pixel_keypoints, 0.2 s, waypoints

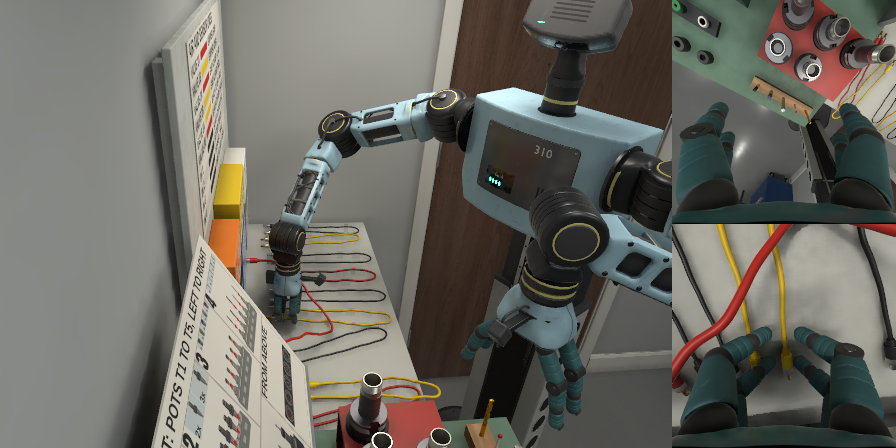R -120 224 1260, -4 87 50, -10 49 -87, 22, tips 19 -20 131, 19 18 131, -19 18 131, -19 -17 131. L 232 193 638, -5 87 50, -60 -42 68, 112, tips 19 66 131, 19 -66 131, -19 -66 131, -19 66 131. Base. Camera 1646, 5 -87 -49

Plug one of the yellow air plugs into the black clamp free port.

R451560490454610493450629487t500499500i500503500m500502500r500498500 L704614501639679500727777500 B500500500
